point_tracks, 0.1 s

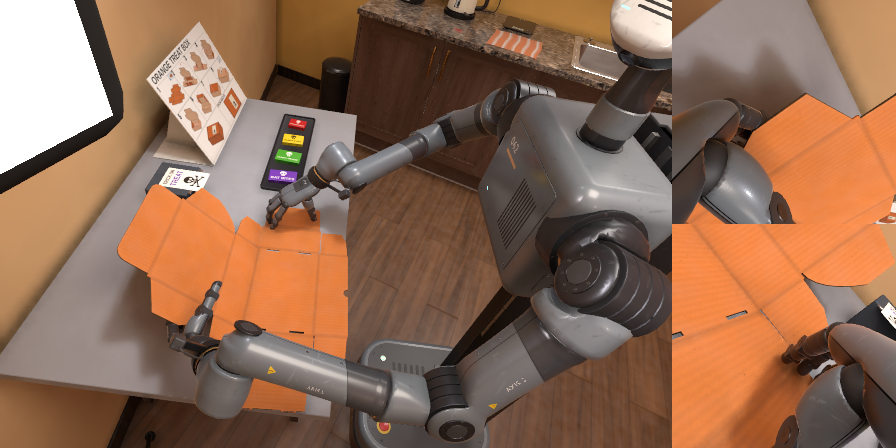R -120 -11 1075, -17 67 73, -94 12 -32, 96, tips 17 -13 122, 29 106 123, 6 108 125, -18 107 121. L -269 148 743, -7 -71 71, 76 -49 -42, 96, tips 17 13 122, 29 -107 123, 6 -107 125, -18 -107 121. Base. Camera 804, 12 -68 -73
0: (296.1, 187.4, 0.988)
1: (312.0, 216.7, 1.094)
2: (271.5, 221.4, 1.057)
3: (0.017, -0.013, 0.122)
4: (0.029, 0.106, 0.123)
5: (0.006, 0.108, 0.125)
6: (-0.018, 0.107, 0.121)
10: (182.4, 359.0, 0.658)
11: (214.5, 286.8, 0.718)
12: (177.7, 311.5, 0.767)
13: (0.017, 0.013, 0.122)
14: (0.029, -0.107, 0.123)
15: (0.006, -0.107, 0.125)
16: (-0.018, -0.107, 0.121)
base: (0.000, 0.000, 0.000)

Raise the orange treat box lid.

0: (295.5, 191.5, 1.000)
1: (310.7, 220.3, 1.104)
2: (273.2, 224.9, 1.070)
3: (0.020, 0.001, 0.126)
4: (0.029, 0.106, 0.124)
5: (0.006, 0.103, 0.126)
6: (-0.018, 0.106, 0.121)
10: (189.8, 357.2, 0.658)
11: (232.7, 290.9, 0.724)
12: (187.4, 306.3, 0.766)
14: (0.029, -0.106, 0.123)
15: (0.006, -0.107, 0.124)
